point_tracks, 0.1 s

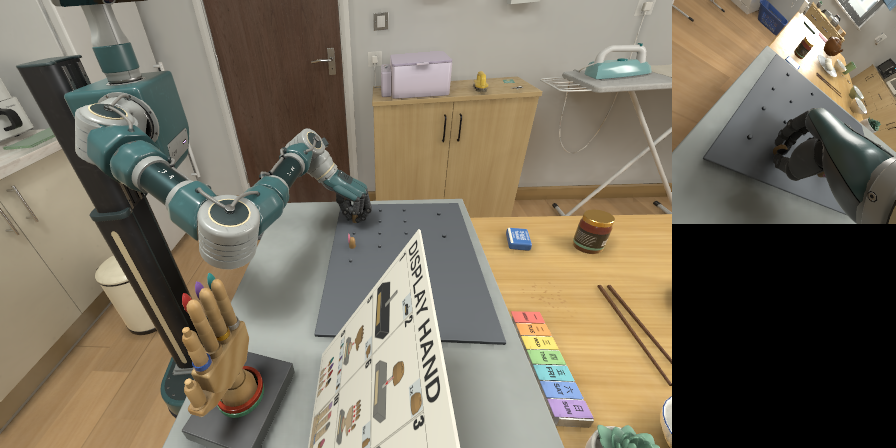R 48 -21 901, 9 83 55, 98 3 -21, 10, tips 15 34 123, 24 60 125, 6 58 125, -10 40 60, -21 40 55. Base. Camera 513, -9 -83 -55
0: (350.3, 173.8, 0.835)
1: (347.7, 214.9, 0.904)
2: (358.8, 215.3, 0.898)
3: (0.015, 0.034, 0.123)
4: (0.024, 0.060, 0.125)
5: (0.006, 0.058, 0.125)
6: (-0.010, 0.040, 0.060)
7: (-0.021, 0.040, 0.055)
base: (0.000, 0.000, 0.000)

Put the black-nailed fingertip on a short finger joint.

0: (349.9, 170.2, 0.830)
1: (349.2, 211.9, 0.898)
2: (356.7, 212.1, 0.894)
3: (0.016, 0.039, 0.122)
4: (0.023, 0.056, 0.124)
5: (0.006, 0.055, 0.124)
6: (-0.010, 0.040, 0.059)
7: (-0.021, 0.041, 0.053)
